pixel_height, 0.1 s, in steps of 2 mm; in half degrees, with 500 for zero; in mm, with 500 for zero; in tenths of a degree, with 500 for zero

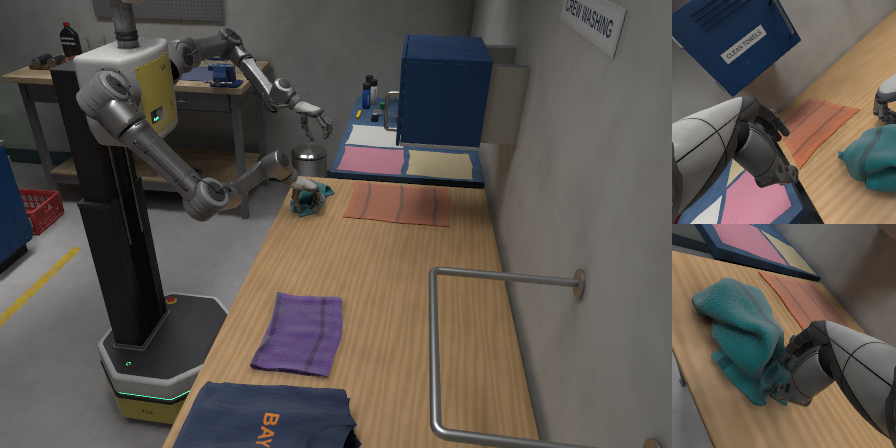R -101 931 1690, 0 100 0, 93 0 36, 30, tips 15 29 134, 24 74 135, 6 74 135, -12 73 131. L -63 747 1942, 31 94 -15, -85 34 41, 50, tips 13 -18 134, 25 -84 135, 7 -84 135, -12 -84 131. Base. Camera 1749, 0 51 86, 100 -1 0

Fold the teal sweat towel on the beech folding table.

R305208407500500500474t502523493i499487497m500493498r500497500 L317135501500500500501t500501500i500500500r500501500 B500500500
